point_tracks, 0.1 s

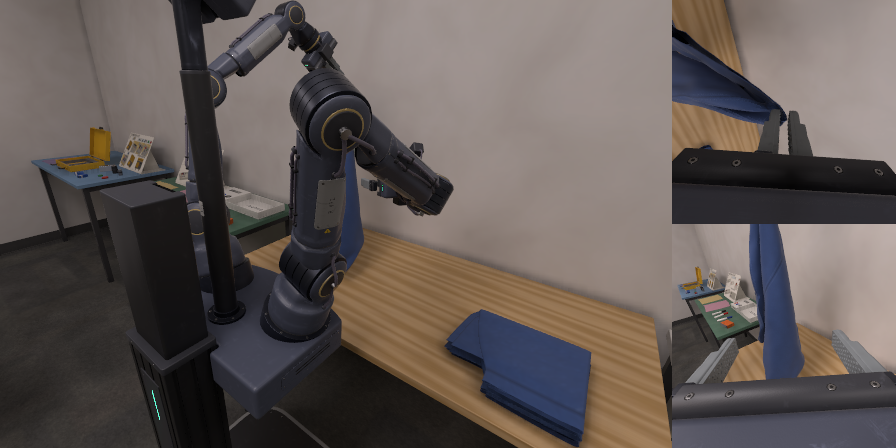R 132 -114 881, -28 -24 93, 96 -9 26, 110. L 8 -475 1064, 61 43 67, 53 -85 7, 9. Base. Camera 1458, 2 -92 -38
0: (406.2, 186.2, 0.769)
1: (361.6, 181.5, 0.864)
2: (406.8, 178.6, 0.898)
10: (313.1, 45.2, 0.984)
11: (339.8, 71.1, 1.065)
12: (335.0, 78.6, 1.063)
base: (0.000, 0.000, 0.000)

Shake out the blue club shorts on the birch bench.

0: (406.3, 186.1, 0.769)
1: (361.8, 181.4, 0.863)
2: (406.9, 178.5, 0.897)
10: (313.0, 45.1, 0.983)
11: (339.5, 71.4, 1.064)
12: (335.3, 78.0, 1.062)
